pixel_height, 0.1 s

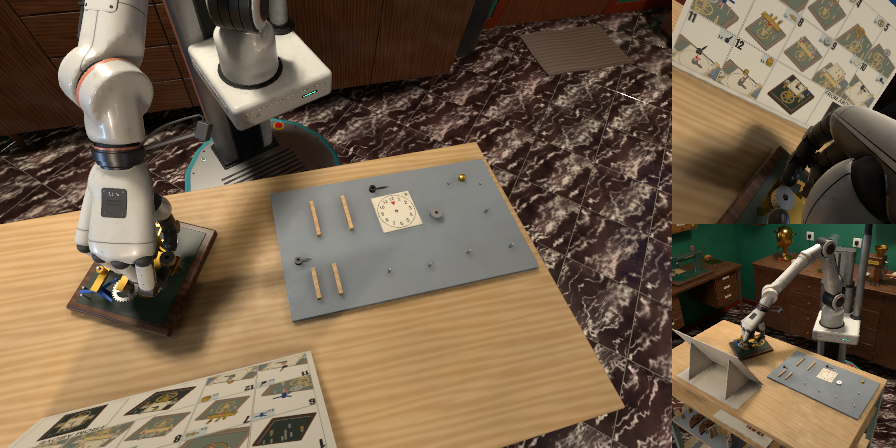R -264 597 251, 0 100 0, -4 0 -100, 14, tips 25 40 155, 26 90 156, 9 63 102, -14 59 90, -31 58 82. Base. Camera 661, 4 87 49, 100 -5 0

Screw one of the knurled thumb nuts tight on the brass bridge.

R166261063500500500494t486505500i513495500m500500500r500499500l501500500 B500500500
